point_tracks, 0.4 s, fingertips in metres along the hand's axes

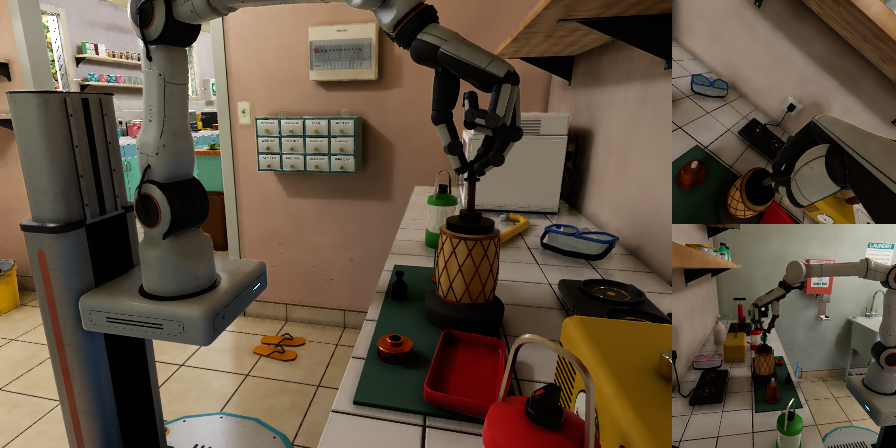R 203 -93 629, 5 97 25, 98 -1 -18, 3, tips 22 53 176, 34 76 177, 9 78 178, -14 58 86, -31 57 78. Base. Camera 342, -1 -96 -27
0: (473.3, 75.8, 0.599)
1: (462.6, 160.8, 0.631)
2: (478.8, 160.3, 0.627)
3 thumb: (0.022, 0.053, 0.176)
4 index: (0.034, 0.076, 0.177)
5 middle: (0.009, 0.078, 0.178)
6 ring: (-0.014, 0.058, 0.086)
7 little: (-0.031, 0.057, 0.078)
base: (0.000, 0.000, 0.000)

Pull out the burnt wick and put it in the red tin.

0: (475.3, 54.2, 0.591)
1: (465.4, 141.4, 0.623)
2: (479.6, 140.9, 0.619)
3 thumb: (0.021, 0.055, 0.176)
4 index: (0.033, 0.075, 0.177)
5 middle: (0.009, 0.076, 0.177)
6 ring: (-0.015, 0.058, 0.086)
7 little: (-0.030, 0.057, 0.077)
